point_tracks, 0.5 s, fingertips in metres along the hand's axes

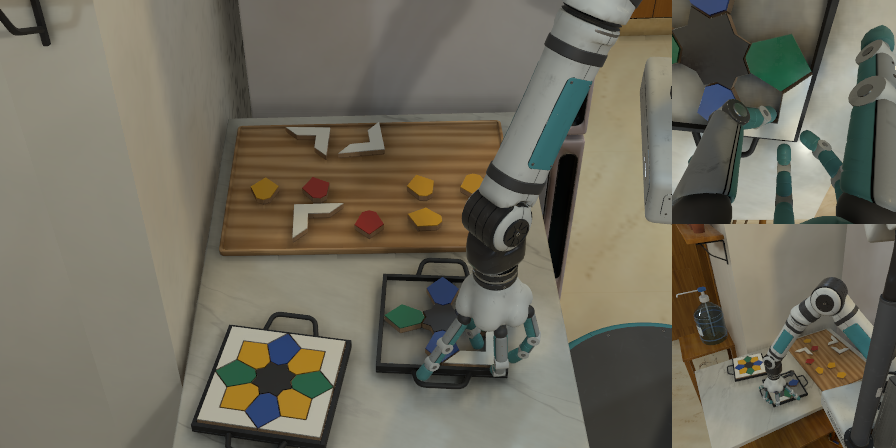R 225 183 1429, 8 76 64, 64 46 -62, 40, tips 0 -28 147, 107 -35 135, 17 23 147, -17 23 147, -105 -34 136. Base. Camera 1138, -4 -74 -67
0: (493.4, 290.6, 1.352)
1: (476.2, 339.3, 1.448)
2: (507.1, 361.7, 1.411)
3 thumb: (0.000, -0.028, 0.147)
4 index: (0.107, -0.035, 0.135)
5 middle: (0.017, 0.023, 0.147)
6 ring: (-0.017, 0.023, 0.147)
7 little: (-0.105, -0.034, 0.136)
base: (0.000, 0.000, 0.000)

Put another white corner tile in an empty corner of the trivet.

0: (493.3, 287.0, 1.349)
1: (475.8, 335.8, 1.445)
2: (507.3, 358.5, 1.407)
4 index: (0.112, -0.036, 0.130)
5 middle: (0.017, 0.023, 0.146)
6 ring: (-0.017, 0.024, 0.147)
7 little: (-0.112, -0.036, 0.130)
